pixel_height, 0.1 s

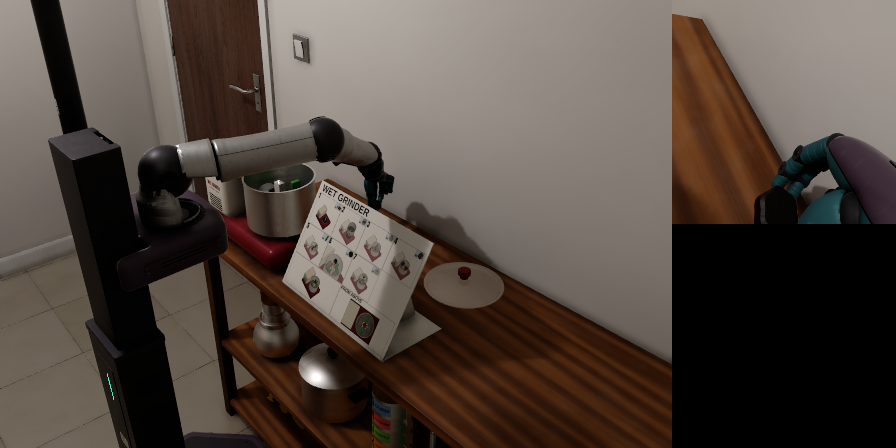R 88 961 1803, 0 100 0, 35 0 94, 36, tips 15 22 124, 24 73 125, 6 73 125, -10 41 57, -21 41 52. Base. Camera 1054, -1 50 87, 100 3 0

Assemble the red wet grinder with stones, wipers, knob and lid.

R373202094500500500485t500513498i499494499m500494499r499502499l500501500 B500500500
